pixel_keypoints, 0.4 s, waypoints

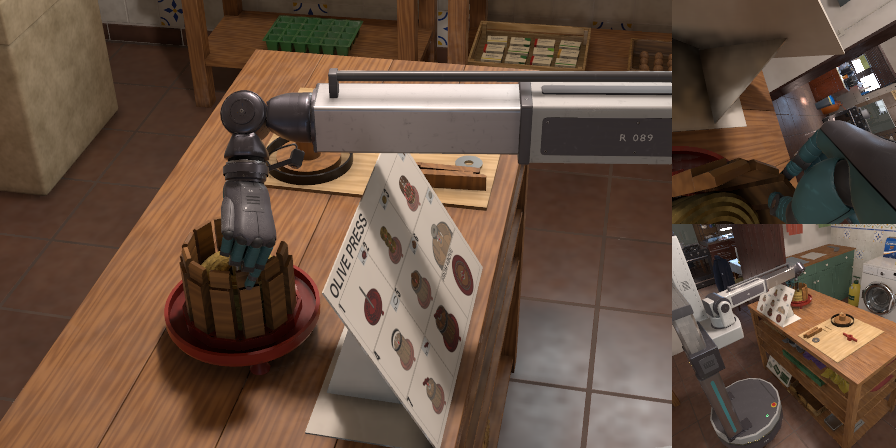R -130 74 1584, -24 86 45, 31 51 -80, 0, tips 15 40 122, 16 64 122, 7 32 70, -7 29 65, -17 31 56. Base. Camera 1137, -5 -81 -58

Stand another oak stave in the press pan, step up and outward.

R428468499408566503413583497t500487500i499510501m500501509r499501505l499500509 B500500500
